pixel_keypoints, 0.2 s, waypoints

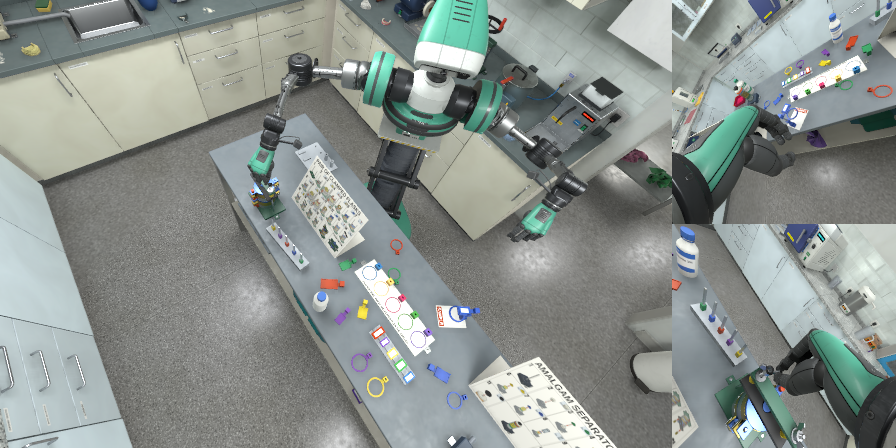R -265 -160 1160, -13 49 86, -43 76 -50, 0, tips 16 36 125, 17 51 125, 6 45 65, -10 42 57, -22 41 52. L 617 30 1064, -10 46 88, 62 -67 42, 18, tips 15 -31 124, 23 -64 125, 6 -63 125, -10 -40 66, -22 -39 59. Base. Camera 1214, 10 -45 -88

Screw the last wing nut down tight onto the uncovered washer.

R427404503t502509497i500498499m500500500r500499501l500500500 L699487500t500501500i500500500m500500500r500500500l500500500 B500500500
